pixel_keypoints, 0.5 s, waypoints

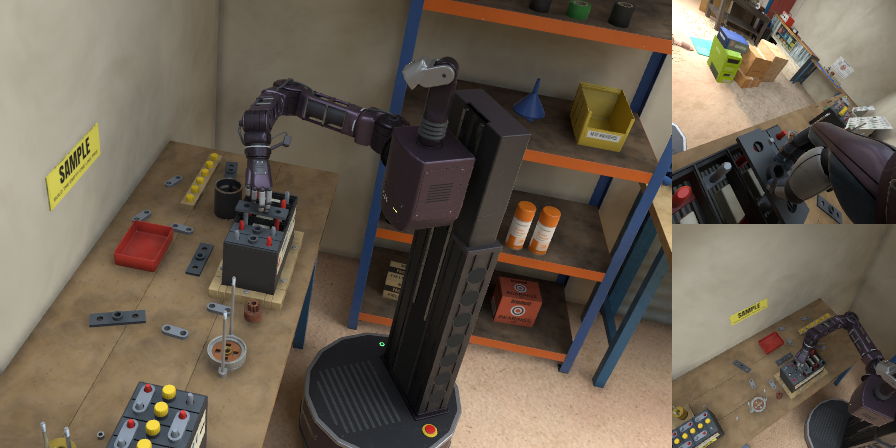R -182 -48 1728, -13 79 59, 20 61 -77, 17, tips 13 23 105, 20 54 105, 5 53 105, -8 36 47, -18 35 43. Base. Camera 2011, 13 -79 -59

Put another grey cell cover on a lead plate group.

R427431496424478501425487509t501517495i499492498m501493497r500499500l500500500 B500500500
